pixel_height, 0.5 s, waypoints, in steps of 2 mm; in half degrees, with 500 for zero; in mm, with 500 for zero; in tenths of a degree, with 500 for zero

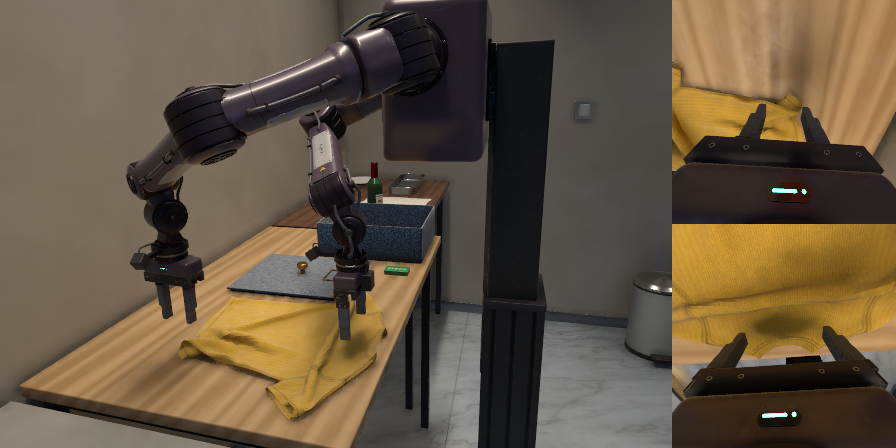R 18 494 985, 1 100 0, 31 -1 95, 110. L -333 440 934, 0 100 0, -91 0 41, 50. Base. Camera 1333, -1 27 96, 100 4 0

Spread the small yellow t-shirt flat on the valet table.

R354325413500500501500 L182312442500563499500 B500500500
